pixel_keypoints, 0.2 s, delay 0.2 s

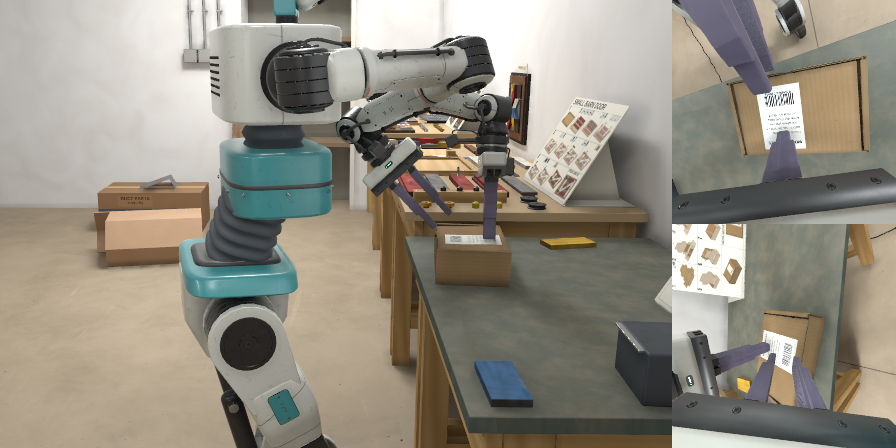R 215 -17 1467, 69 72 8, -72 65 25, 30. L 321 20 1468, -3 100 3, 13 -2 99, 0. Base. Camera 1225, 0 -97 -23

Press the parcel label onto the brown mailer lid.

R567388449607458455585475454 L652419499650504499650505499 B500500500
